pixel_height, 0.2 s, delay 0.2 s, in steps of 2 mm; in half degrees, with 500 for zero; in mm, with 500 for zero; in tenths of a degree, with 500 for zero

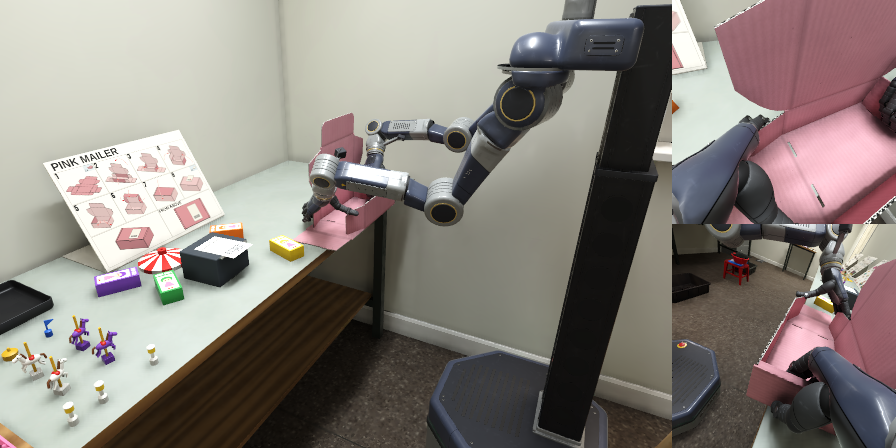R 146 514 1405, 25 95 -21, -50 -6 -86, 10, tips 15 34 124, 21 58 125, 4 59 125, -13 59 122, -27 59 109. L -9 502 1193, 50 80 34, 76 -22 -61, 96, tips 15 36 106, 21 -129 107, 4 -131 108, -13 -130 104, -30 -124 85. Base. Camera 1324, -1 41 91, 100 2 0

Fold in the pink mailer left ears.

R380197397500500500490t501509497i500498499m500499499r501497499l500499500 L335215410500500500500t499498502i501499500m500500500l500498499 B500500500
